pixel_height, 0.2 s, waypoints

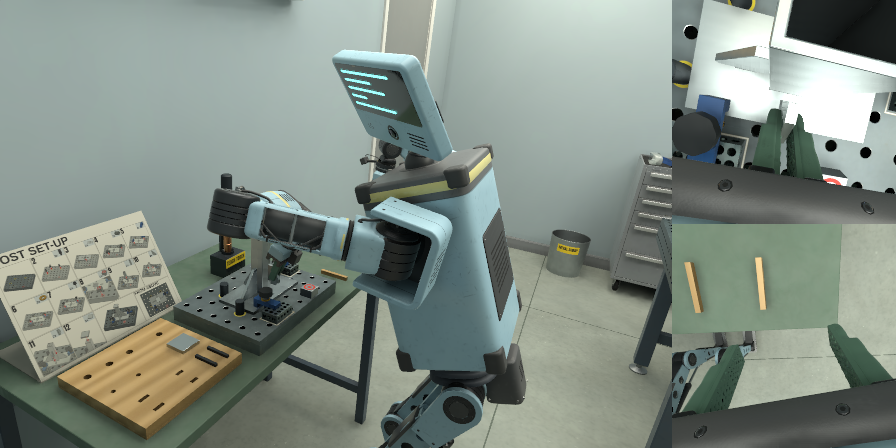R 178 515 1610, -13 99 4, 33 0 95, 79. L -137 629 1221, -33 93 18, 48 0 88, 7. Base. Camera 719, 2 35 94, 100 -6 0

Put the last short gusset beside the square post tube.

R375201205 L272281065500501500493 B500500500
